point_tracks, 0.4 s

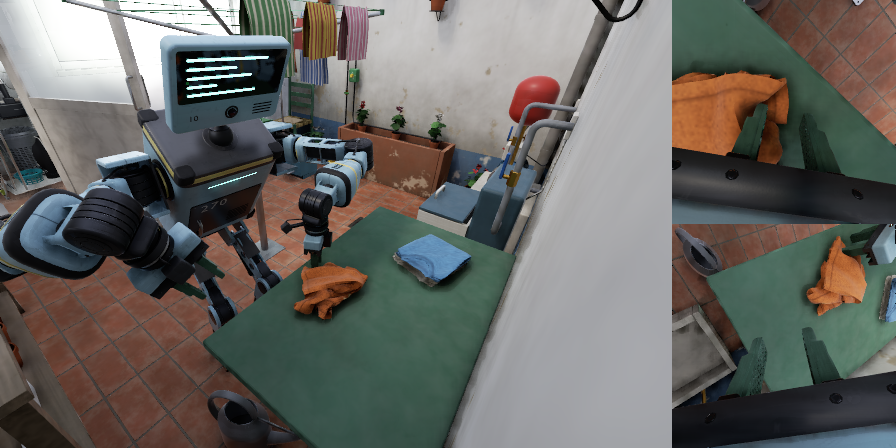R -240 110 562, 32 54 78, 61 -75 26, 38. L -59 119 913, -3 84 54, 16 -53 83, 35. Base. Camera 1409, 3 -84 -55
0: (157.0, 252.1, 0.468)
1: (195.8, 294.2, 0.554)
2: (218.2, 269.4, 0.569)
10: (315.1, 229.7, 0.847)
11: (317.4, 256.6, 0.936)
12: (313.5, 268.2, 0.890)
base: (0.000, 0.000, 0.000)

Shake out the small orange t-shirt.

0: (157.0, 252.0, 0.468)
1: (195.8, 294.1, 0.554)
2: (218.2, 269.3, 0.570)
10: (315.1, 230.2, 0.848)
11: (317.3, 257.1, 0.937)
12: (313.4, 268.7, 0.891)
